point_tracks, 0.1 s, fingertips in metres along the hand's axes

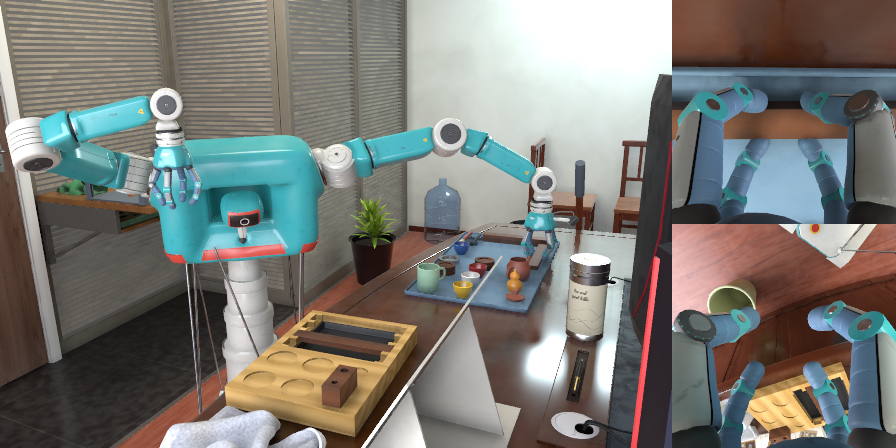R -358 -53 1314, 3 96 27, 100 -1 -8, 51, tips 0 -32 123, 32 0 123, 0 32 123, -32 0 123. L 582 85 1674, 3 96 26, 31 24 -92, 37, tips 0 25 123, 25 0 123, 0 -25 123, -25 0 122. Base. Camera 564, -3 -96 -26
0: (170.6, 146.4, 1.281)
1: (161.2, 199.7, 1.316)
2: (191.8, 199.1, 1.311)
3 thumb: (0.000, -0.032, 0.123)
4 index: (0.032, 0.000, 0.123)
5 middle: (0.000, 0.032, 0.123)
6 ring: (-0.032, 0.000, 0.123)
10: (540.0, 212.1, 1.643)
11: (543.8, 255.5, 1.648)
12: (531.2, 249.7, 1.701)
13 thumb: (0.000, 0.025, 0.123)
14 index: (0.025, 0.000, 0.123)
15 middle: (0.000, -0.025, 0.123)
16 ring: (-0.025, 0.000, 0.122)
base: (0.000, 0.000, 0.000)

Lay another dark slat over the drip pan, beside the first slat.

0: (170.5, 146.4, 1.281)
1: (161.0, 199.7, 1.316)
2: (191.8, 199.2, 1.311)
3 thumb: (0.000, -0.032, 0.124)
10: (540.0, 210.6, 1.642)
11: (542.1, 253.3, 1.654)
12: (532.8, 249.1, 1.692)
13 thumb: (0.000, 0.013, 0.117)
14 index: (0.007, 0.000, 0.114)
15 middle: (0.000, -0.007, 0.114)
16 ring: (-0.008, 0.000, 0.115)
